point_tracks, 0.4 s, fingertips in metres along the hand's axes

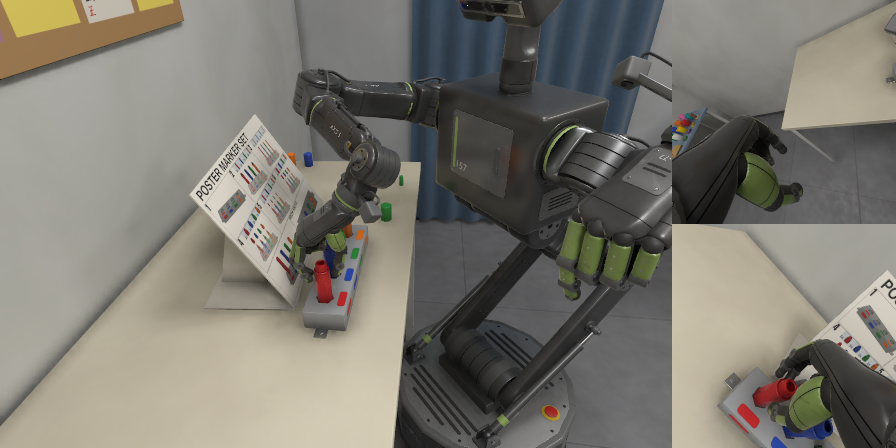R -25 87 795, 8 84 54, -100 9 1, 32, tips 14 23 124, 24 71 126, 6 70 125, -10 41 62, -22 39 55. L 258 55 433, 9 84 54, 93 -27 27, 27, tips 15 -17 125, 15 -75 125, 6 -44 74, -10 -41 66, -21 -39 59. Base. Camera 599, -8 -84 -53
0: (314.0, 214.7, 0.731)
1: (335.3, 269.5, 0.795)
2: (306.8, 272.1, 0.796)
3 thumb: (0.014, 0.023, 0.124)
4 index: (0.024, 0.071, 0.126)
5 middle: (0.006, 0.070, 0.125)
6 ring: (-0.010, 0.041, 0.062)
7 little: (-0.022, 0.039, 0.055)
10: (629.3, 168.4, 0.369)
11: (614.0, 271.2, 0.439)
12: (577.4, 285.5, 0.427)
13 thumb: (0.015, -0.017, 0.125)
14 index: (0.015, -0.075, 0.125)
15 middle: (0.006, -0.044, 0.074)
16 ring: (-0.010, -0.041, 0.066)
17 little: (-0.021, -0.039, 0.059)
base: (0.000, 0.000, 0.000)

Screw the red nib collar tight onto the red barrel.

0: (313.6, 214.3, 0.732)
1: (330.4, 263.1, 0.812)
2: (311.8, 278.3, 0.779)
3 thumb: (0.015, 0.023, 0.125)
4 index: (0.024, 0.070, 0.126)
5 middle: (0.006, 0.069, 0.125)
6 ring: (-0.010, 0.041, 0.064)
7 little: (-0.021, 0.039, 0.060)
10: (629.6, 168.8, 0.368)
11: (614.3, 271.5, 0.439)
12: (577.6, 285.9, 0.426)
14 index: (0.015, -0.076, 0.125)
16 ring: (-0.010, -0.041, 0.065)
